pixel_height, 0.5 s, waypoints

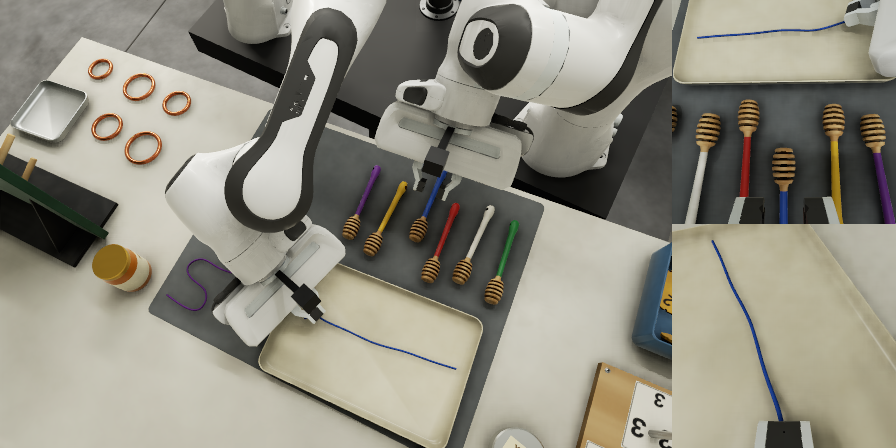R -97 678 131, 55 64 -54, -69 0 -72, 0. L 87 603 298, -29 73 -62, -91 0 42, 21. Camera 717, -9 92 37, 100 9 0

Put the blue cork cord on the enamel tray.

R310310032501500500530 L431186114
